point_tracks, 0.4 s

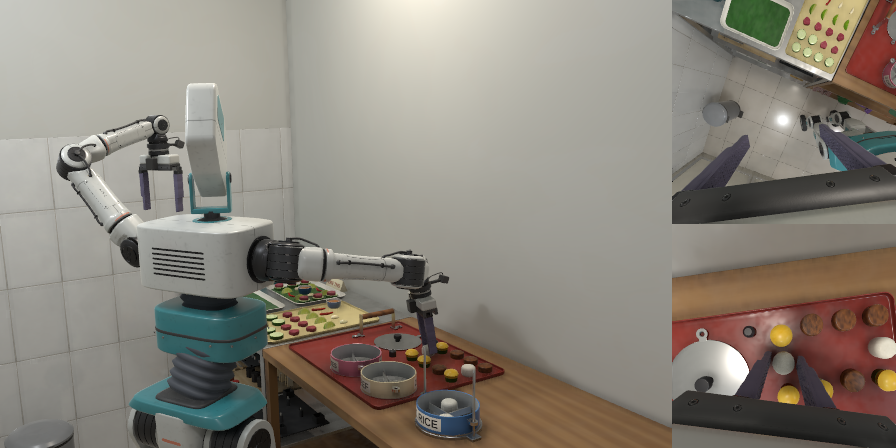R 286 374 2002, 18 96 19, 21 15 -97, 47. L -551 -54 2088, 3 98 17, 87 6 -49, 128. Base. Camera 1568, -3 -99 -17
0: (422.4, 308.5, 1.979)
1: (424.7, 341.8, 2.034)
2: (432.4, 349.1, 1.970)
10: (159.1, 168.3, 2.067)
11: (179.5, 206.9, 2.052)
12: (145.1, 204.9, 2.124)
base: (0.000, 0.000, 0.000)

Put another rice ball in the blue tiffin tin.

0: (422.5, 309.7, 1.979)
1: (425.2, 343.4, 2.030)
2: (431.9, 349.7, 1.975)
